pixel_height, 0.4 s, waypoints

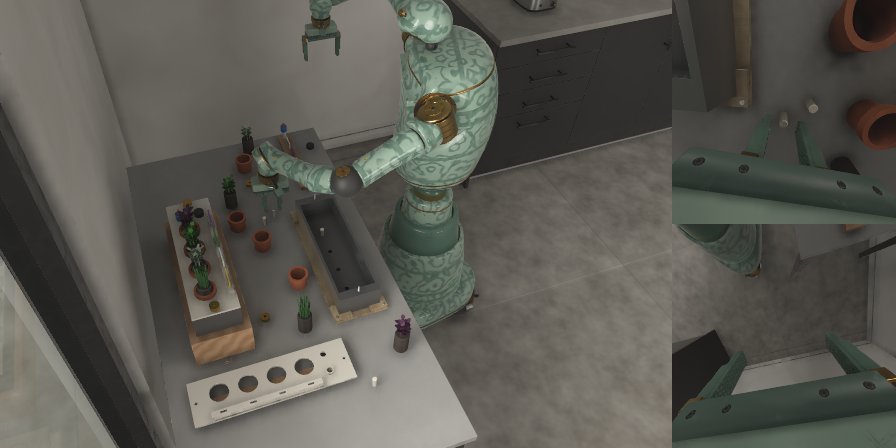R -52 1214 2032, 0 100 0, -95 0 -31, 110. L -202 1393 1406, 1 100 -1, -98 1 -20, 34. Base. Camera 1438, 0 72 69, 100 0 0

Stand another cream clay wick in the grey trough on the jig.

R321053223 L272209028500500500500 B500500500
